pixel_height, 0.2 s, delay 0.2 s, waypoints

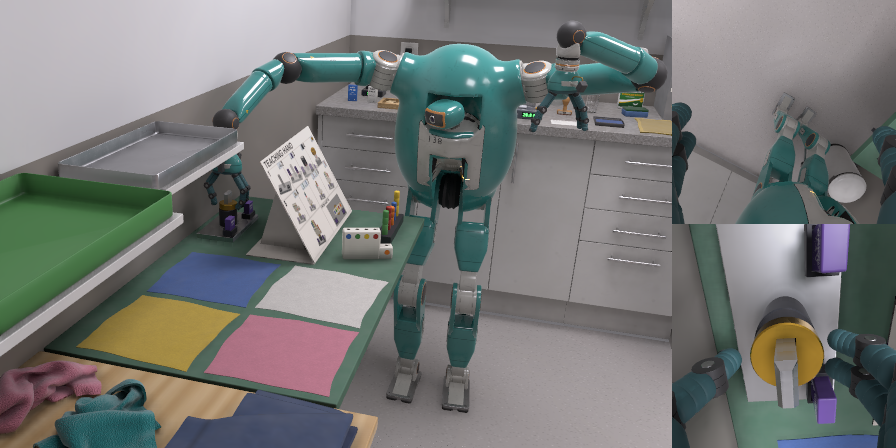R -292 692 1941, -1 100 0, 96 1 -26, 62, tips 0 -40 145, 12 39 147, -12 38 146. L 607 422 1869, 0 100 0, -96 0 -27, 126, tips 0 75 145, 12 -74 147, -12 -74 147. Base. Camera 776, 1 36 93, 100 -3 0

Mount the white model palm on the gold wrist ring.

R227186129500500500501t500500500i500500500m500500500 L557124354499500501500 B500500500
